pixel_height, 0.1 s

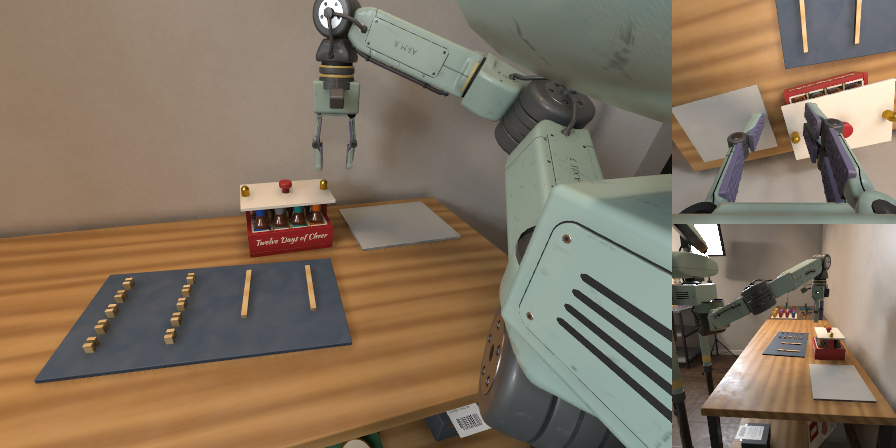R 3 199 615, 0 100 -1, -100 0 -1, 48. Base. Camera 418, 2 50 87, 100 -3 0

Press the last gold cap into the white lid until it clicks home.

R325158204501500501460 B500500500
